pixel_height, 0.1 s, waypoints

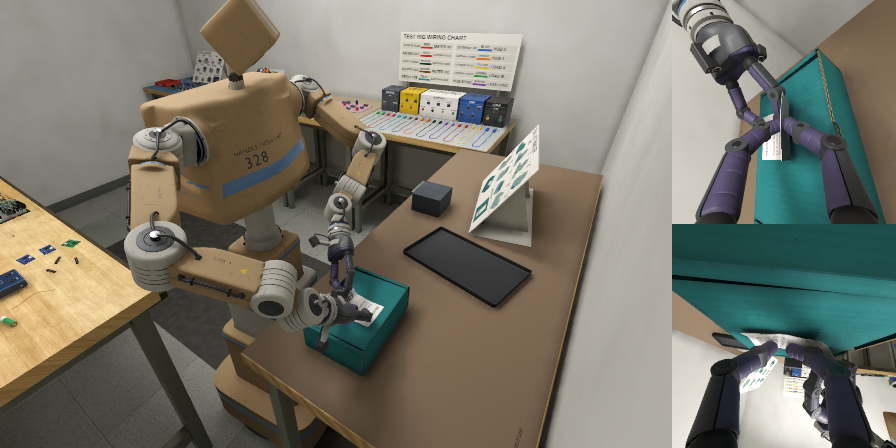R 23 629 585, 46 66 60, -83 7 56, 8, tips 0 -15 146, 0 9 143. L -10 612 625, 3 47 -88, -55 74 38, 0, tips 0 6 145, 0 -5 146. Base. Camera 719, -2 55 83, 100 5 0

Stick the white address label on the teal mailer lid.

R357311080500501502492t500508497i500496500 L346288122499500500500t500498499i500504498 B500500500
